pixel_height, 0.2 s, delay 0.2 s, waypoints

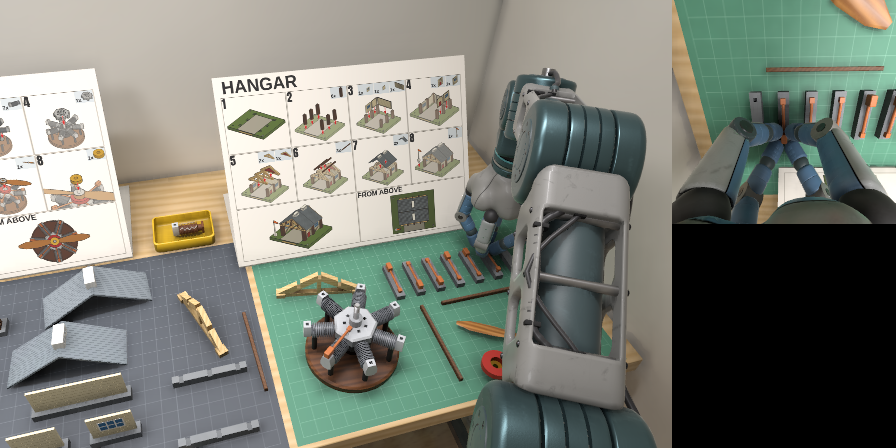R 288 658 671, 0 100 0, -87 0 49, 12, tips 0 -16 158, 15 0 158, 0 15 157, -15 0 158. Base. Camera 688, 3 68 73, 100 -5 0

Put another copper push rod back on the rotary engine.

R475233068500485500488t500503499i494500497m500495498r505500497 B501500500
